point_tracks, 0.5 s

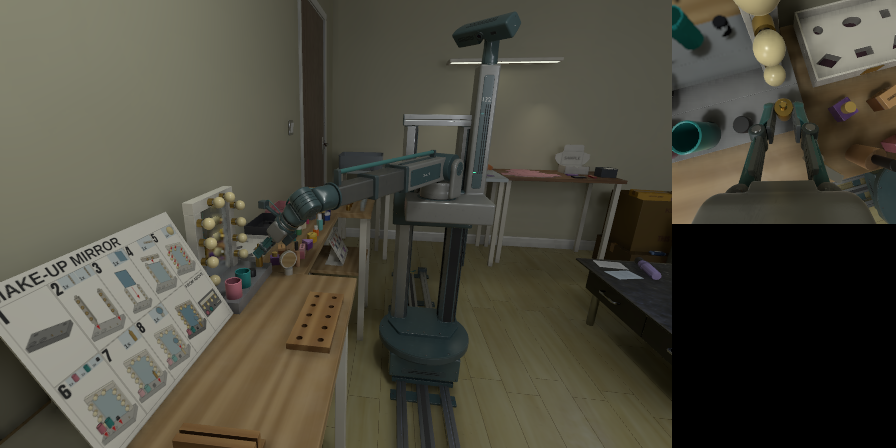R -229 83 1099, -64 62 46, 37 -28 88, 20. Base. Camera 492, 1 -96 -29
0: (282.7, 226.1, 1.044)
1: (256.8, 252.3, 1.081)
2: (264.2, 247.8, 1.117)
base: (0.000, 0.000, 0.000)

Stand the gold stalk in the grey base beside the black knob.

0: (254.8, 232.9, 0.991)
1: (254.2, 251.6, 1.092)
2: (260.9, 251.2, 1.096)
